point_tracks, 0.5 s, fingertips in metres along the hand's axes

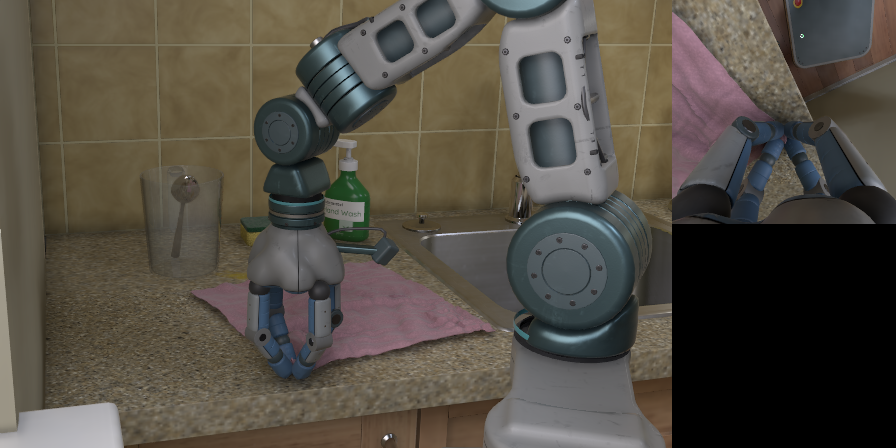R -46 150 1001, -3 96 29, -82 14 -56, 6, tips 0 -13 158, 13 0 158, 0 13 159, -14 0 159. Camera 1355, 3 -96 -28
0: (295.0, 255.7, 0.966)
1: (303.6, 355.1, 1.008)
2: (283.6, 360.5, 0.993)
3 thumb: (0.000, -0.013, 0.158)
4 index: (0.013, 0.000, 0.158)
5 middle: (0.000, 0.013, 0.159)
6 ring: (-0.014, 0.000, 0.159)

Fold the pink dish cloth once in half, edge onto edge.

0: (295.9, 255.3, 0.968)
1: (302.1, 355.2, 1.008)
2: (287.0, 359.3, 0.997)
3 thumb: (0.000, -0.011, 0.158)
4 index: (0.005, 0.000, 0.158)
5 middle: (0.000, 0.004, 0.158)
6 ring: (-0.009, 0.000, 0.157)
